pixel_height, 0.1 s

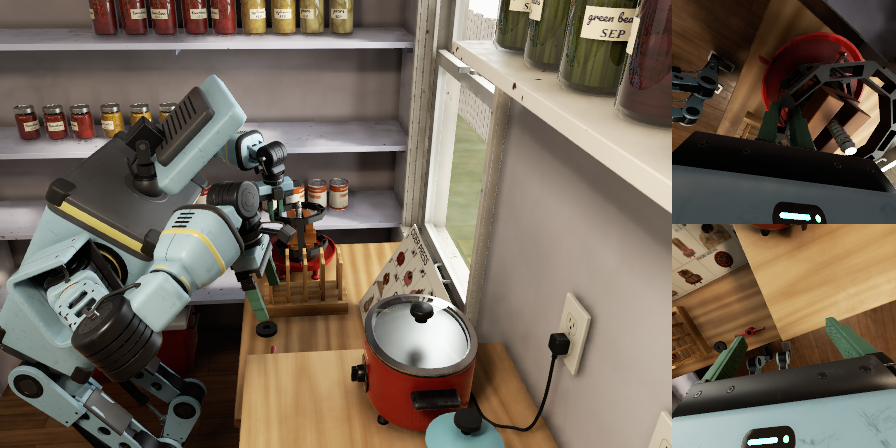R -125 635 924, 26 97 -2, -8 0 -100, 110. L -181 813 1622, 2 100 2, 91 -3 40, 16. Base. Camera 1004, 0 46 89, 100 -1 0

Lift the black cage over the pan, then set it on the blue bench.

R267295370 L275213200502499500492 B500500500
